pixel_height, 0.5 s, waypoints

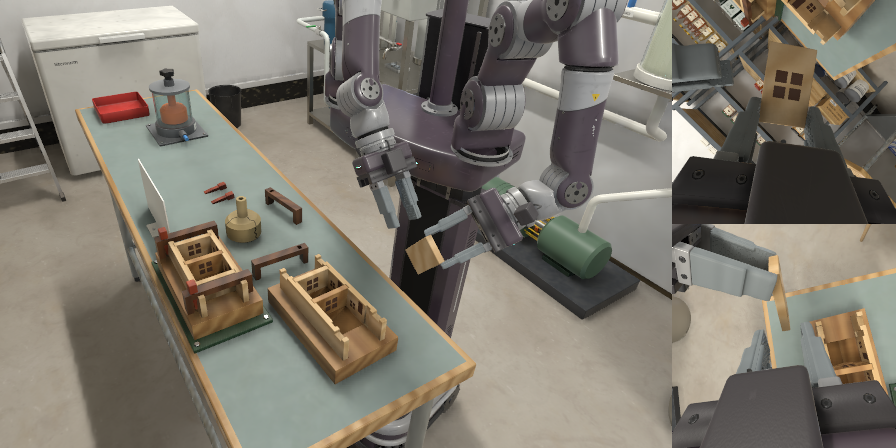R 134 495 722, 37 80 -48, -85 9 -51, 36. L 191 509 656, -87 48 -16, 45 60 -66, 49. Base. Camera 782, 2 58 81, 100 -3 0

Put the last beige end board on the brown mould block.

R412244245501500499500 L439247273500500500490 B500500500
